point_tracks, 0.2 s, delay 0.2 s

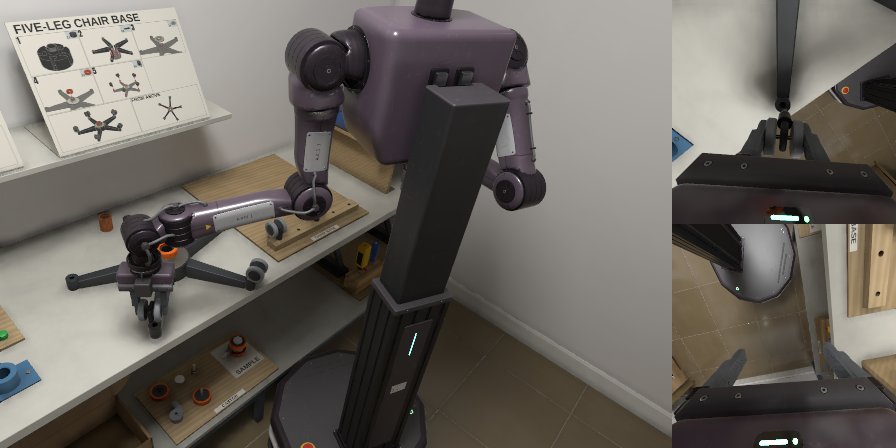R 253 -87 1530, -13 80 58, -64 -51 57, 110. L -416 191 1121, -10 81 57, 99 3 14, 46. Base. Camera 961, 13 -80 -58
0: (426.1, 160.5, 1.460)
1: (432.9, 205.0, 1.493)
2: (401.8, 184.7, 1.567)
10: (144.7, 267.1, 1.052)
11: (166.0, 307.7, 1.125)
12: (135.4, 307.6, 1.116)
base: (0.000, 0.000, 0.000)

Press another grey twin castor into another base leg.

0: (426.1, 160.4, 1.460)
1: (432.9, 205.0, 1.493)
2: (401.8, 184.7, 1.567)
10: (143.9, 270.8, 1.048)
11: (161.6, 310.5, 1.123)
12: (135.1, 310.7, 1.112)
